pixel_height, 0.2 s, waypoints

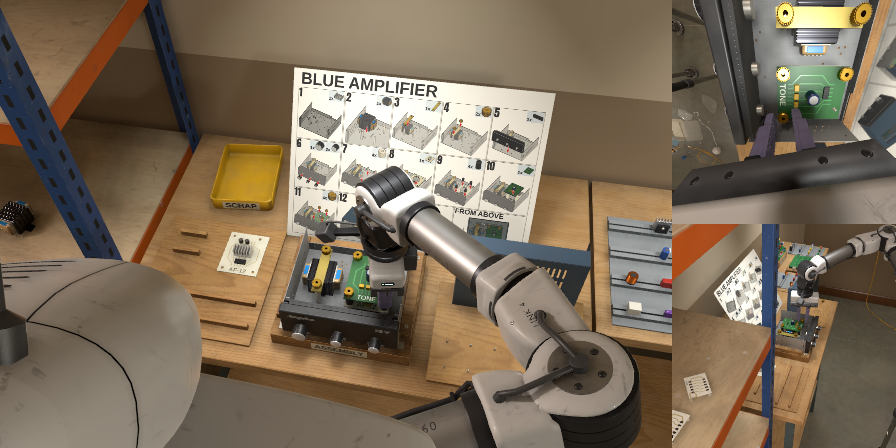R 36 873 577, 0 100 1, -2 -1 100, 23. Base. Camera 961, -3 77 63, 100 4 0

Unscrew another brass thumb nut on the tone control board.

R383292088500556500484 B500500500
